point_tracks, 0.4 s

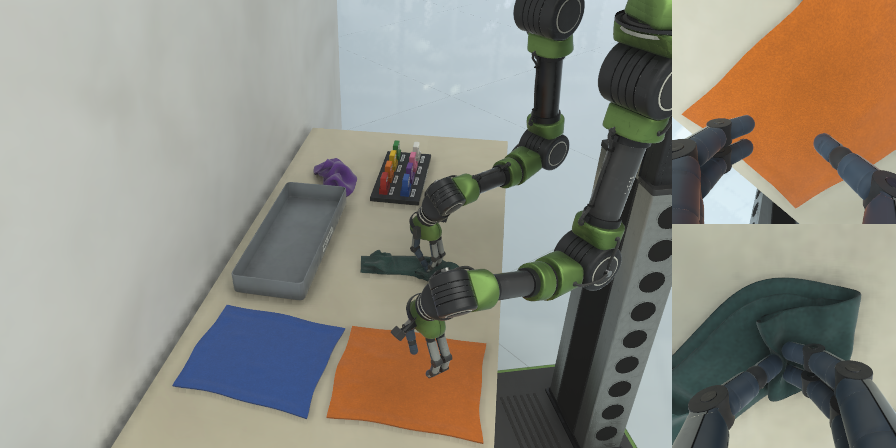R 250 109 1720, 13 87 47, 72 25 -65, 0, tips 0 -10 147, 12 7 147, -12 5 148. L 182 278 1309, 4 83 55, -51 -46 73, 52, tips 0 35 145, 12 -34 147, -12 -34 147. Base. Camera 1080, -4 -83 -55
0: (424.4, 224.7, 1.663)
1: (424.1, 262.0, 1.727)
2: (430.1, 264.2, 1.714)
3: (0.000, -0.010, 0.147)
4: (0.012, 0.007, 0.147)
5: (-0.012, 0.005, 0.148)
10: (425.3, 313.9, 1.243)
11: (412.7, 347.1, 1.335)
12: (433.8, 368.5, 1.283)
13: (0.000, 0.035, 0.145)
14: (0.012, -0.034, 0.147)
15: (-0.012, -0.034, 0.147)
base: (0.000, 0.000, 0.000)

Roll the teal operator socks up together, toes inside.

0: (424.3, 225.2, 1.664)
1: (423.9, 262.3, 1.729)
2: (429.9, 264.4, 1.716)
3: (0.000, 0.007, 0.139)
4: (0.012, -0.006, 0.142)
5: (-0.012, -0.005, 0.142)
13: (0.000, 0.036, 0.145)
15: (-0.012, -0.033, 0.147)
